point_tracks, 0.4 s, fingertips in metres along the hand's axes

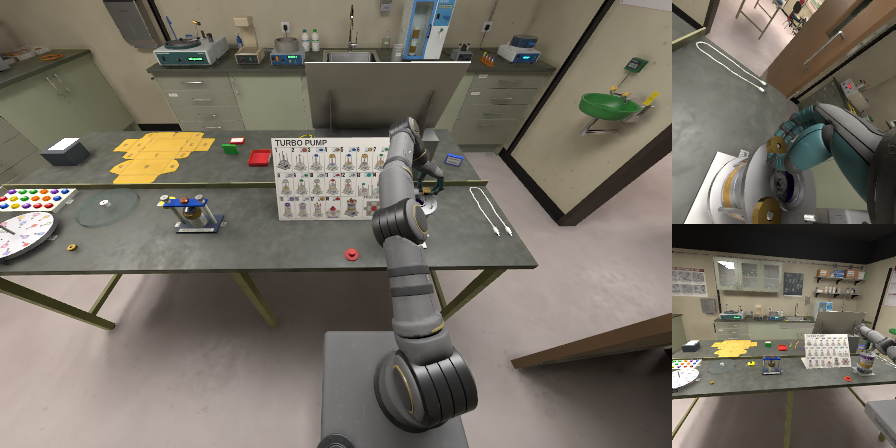R 297 -111 733, 4 65 76, 94 23 -25, 21, tips 12 22 104, 20 56 105, 5 55 105. Base. Head 0 50. Camera 687, 0 -64 -77
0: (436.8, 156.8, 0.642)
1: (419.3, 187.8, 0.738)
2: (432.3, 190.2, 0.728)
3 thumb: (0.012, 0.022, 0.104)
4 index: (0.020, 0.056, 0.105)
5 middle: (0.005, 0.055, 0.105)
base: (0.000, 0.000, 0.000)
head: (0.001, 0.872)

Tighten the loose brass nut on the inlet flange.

0: (436.8, 156.1, 0.640)
1: (418.4, 187.7, 0.735)
2: (433.5, 189.0, 0.727)
3 thumb: (0.012, 0.018, 0.104)
4 index: (0.020, 0.059, 0.105)
5 middle: (0.005, 0.059, 0.105)
